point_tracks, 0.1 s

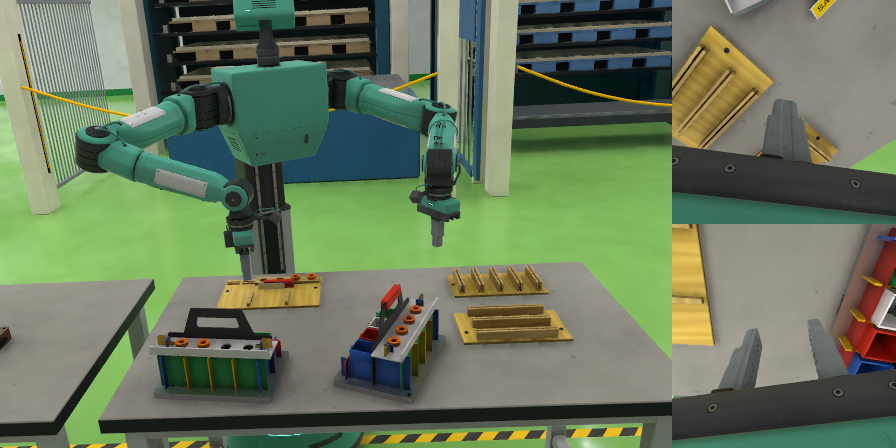R -233 123 1545, 5 94 33, 23 31 -92, 43. L 262 46 1540, 3 94 34, -55 -27 79, 0. Base. Camera 815, -5 -94 -34
0: (240.3, 227.0, 1.505)
1: (244.1, 265.8, 1.575)
2: (246.3, 275.2, 1.516)
10: (437.6, 196.3, 1.500)
11: (433.6, 239.5, 1.548)
12: (438.9, 241.8, 1.532)
base: (0.000, 0.000, 0.000)

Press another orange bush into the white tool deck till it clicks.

0: (250.1, 225.9, 1.556)
1: (252.5, 263.7, 1.625)
2: (256.9, 272.4, 1.568)
10: (437.7, 196.4, 1.499)
11: (433.7, 239.7, 1.548)
12: (439.1, 241.9, 1.532)
